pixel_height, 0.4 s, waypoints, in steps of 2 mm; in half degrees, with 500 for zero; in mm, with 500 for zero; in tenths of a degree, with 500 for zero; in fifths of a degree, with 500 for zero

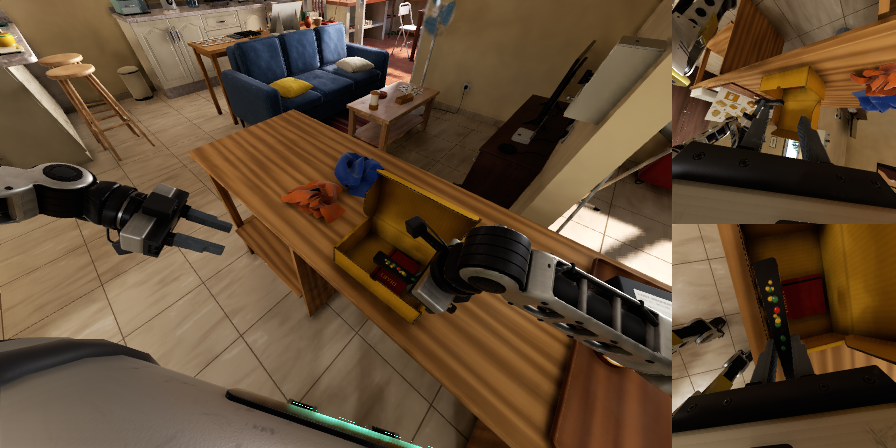R 163 416 196, -6 95 31, 66 -19 72, 20. L -210 328 244, 83 56 2, -2 0 100, 40. Base. Head 14 50. Camera 1348, 0 76 64, 100 0 0

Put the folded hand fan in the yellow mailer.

R392256456500500501480 L220236510500500500500 B500500500 E499499
